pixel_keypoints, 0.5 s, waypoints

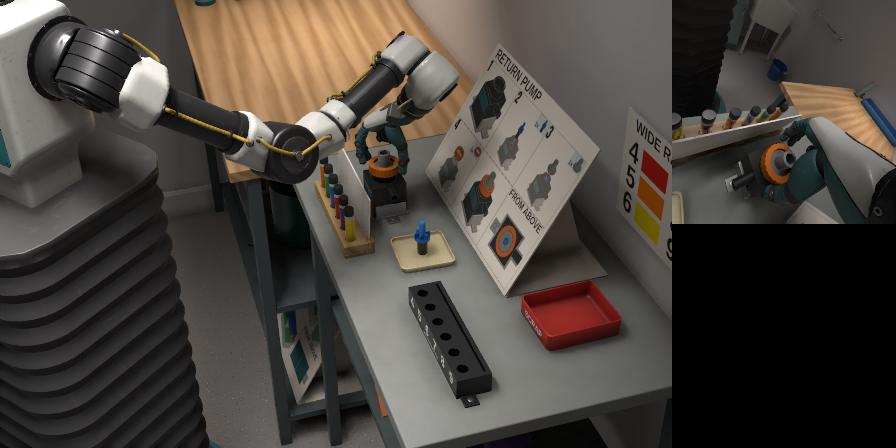R 90 -118 1885, 6 82 58, -80 -30 51, 69, tips 15 5 125, 24 89 126, 6 89 126, -10 40 64, -22 39 58. Base. Camera 1098, -6 -82 -58

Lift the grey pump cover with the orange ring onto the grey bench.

R543309494558407491533380498t500504500i500498500m500498500r500500502l501500502 B500500500
